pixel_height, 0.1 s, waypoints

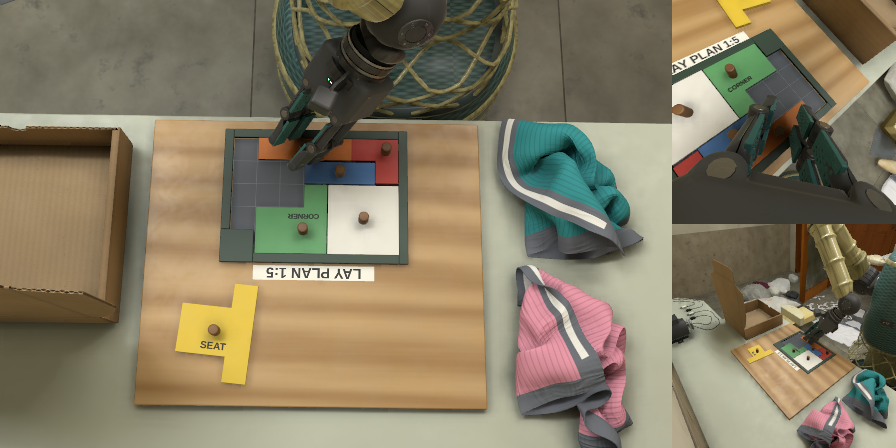R -37 865 309, -49 79 -36, -59 0 81, 28. Camera 911, 1 97 23, 100 -1 0

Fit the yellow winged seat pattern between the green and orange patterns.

R296141066500500501500
